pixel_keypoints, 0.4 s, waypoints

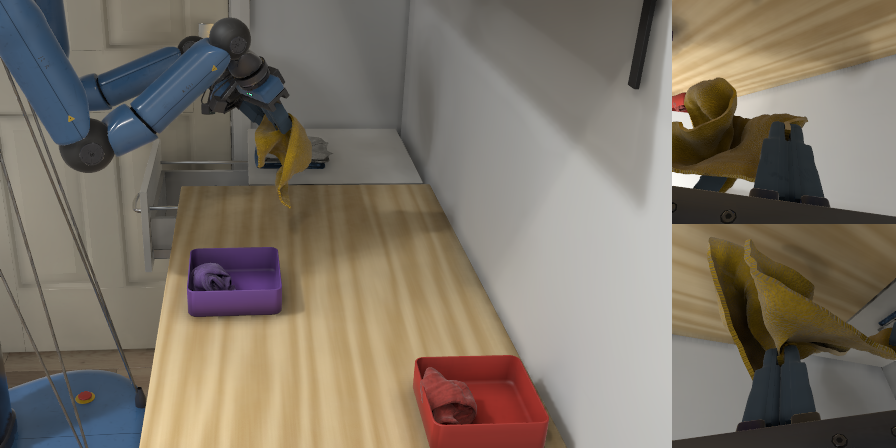R -106 -199 1678, 39 62 69, -66 -34 67, 4. L -152 -222 1816, 72 69 -13, 58 -49 65, 3. Base. Camera 1590, 3 -90 -43

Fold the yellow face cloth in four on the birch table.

R419285500452355497441347503 L391291500432343499427348501 B500500500
